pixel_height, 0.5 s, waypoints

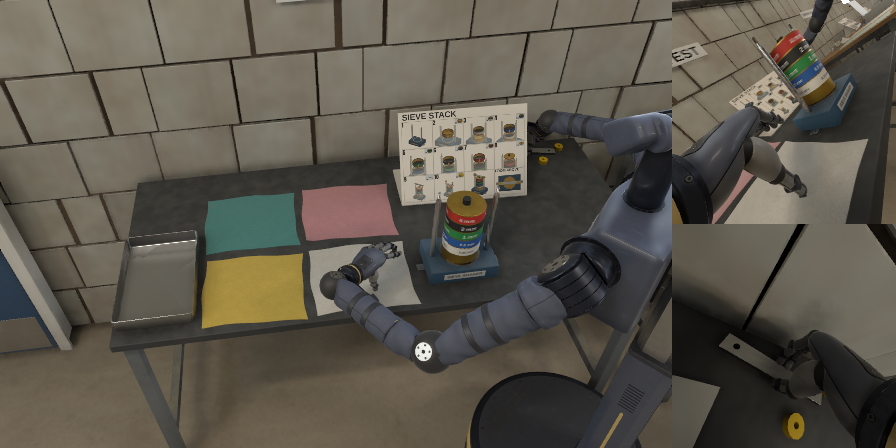R 652 1308 1746, -3 100 3, 9 -2 100, 20, tips 15 30 126, 23 65 126, 6 65 126, -10 41 57, -22 41 53. L 102 1247 1118, 38 82 43, -54 58 -61, 96, tips 15 12 123, 21 -106 124, 4 -106 125, -13 -107 122, -28 -104 102. Base. Camera 1324, -2 69 72, 100 3 0

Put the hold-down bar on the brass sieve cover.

R528146022500500500485t503533487i498487496m499487495r500502498l500501499 L385269078 B500500500
